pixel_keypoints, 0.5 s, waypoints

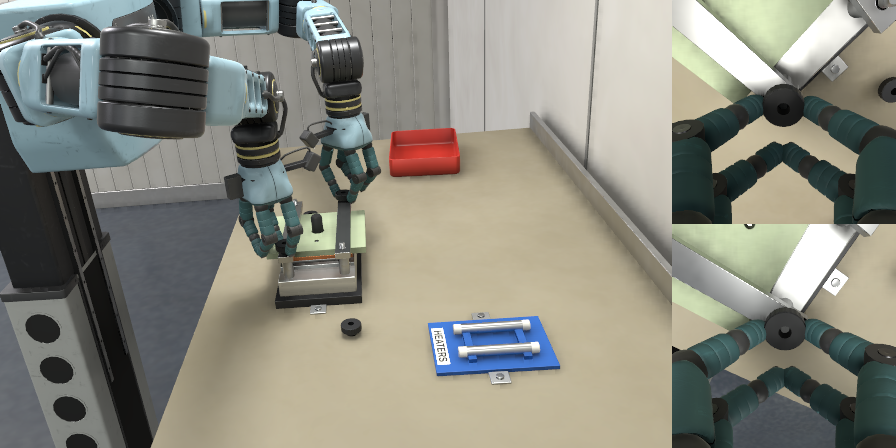R -93 33 974, 9 90 43, 51 32 -80, 21, tips 19 -18 130, 19 19 131, -19 5 125, -19 -5 125. L 26 -60 1146, 10 90 42, -66 -26 71, 21, tips 18 18 131, 19 -19 131, -19 -6 126, -19 4 126. Base. Camera 530, -9 -90 -42

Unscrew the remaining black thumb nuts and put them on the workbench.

R442419492443537472461531512t500526488i500460476m500478486r500521485 L495347502495450485508444520t501483494i500526489m500509496r500492496 B500500500
